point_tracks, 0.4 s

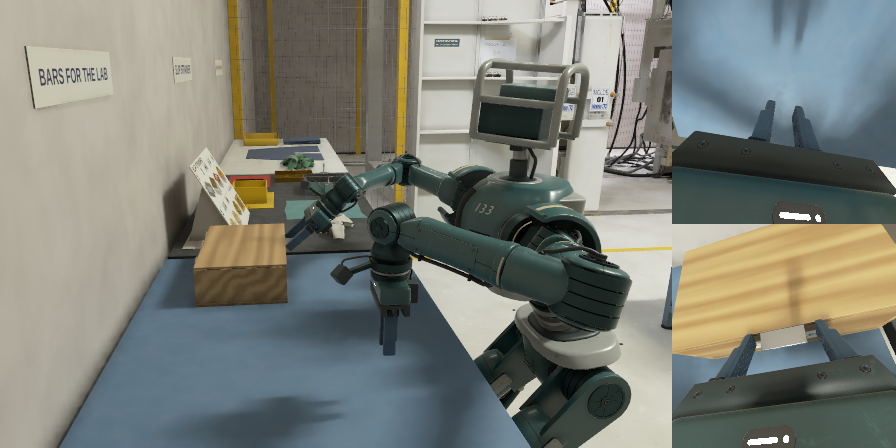R -123 44 1515, -74 66 11, -11 -28 96, 84. L 86 200 939, -1 96 28, -9 -28 96, 26. Base. Camera 563, 0 -96 -28
0: (322.3, 209.9, 1.502)
1: (290.1, 245.2, 1.466)
2: (289.0, 233.6, 1.565)
10: (388.9, 275.1, 0.906)
11: (384.0, 335.4, 0.961)
12: (388.8, 348.4, 0.917)
base: (0.000, 0.000, 0.000)

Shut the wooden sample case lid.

0: (332.9, 200.0, 1.497)
1: (301.0, 235.7, 1.458)
2: (299.1, 223.8, 1.563)
10: (388.8, 275.1, 0.906)
11: (383.9, 335.5, 0.961)
12: (388.7, 348.5, 0.917)
